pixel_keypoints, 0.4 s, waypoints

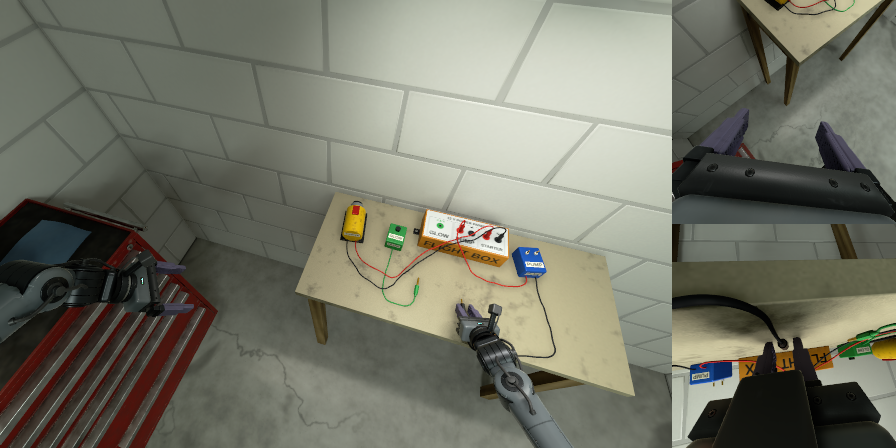R 393 262 910, 6 -28 96, -100 -6 4, 26. L -375 157 726, 48 22 85, 40 80 -44, 94. Base. Camera 920, 0 -56 -83

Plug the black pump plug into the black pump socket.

R643664500630627501623626500 L294592500 B500500500
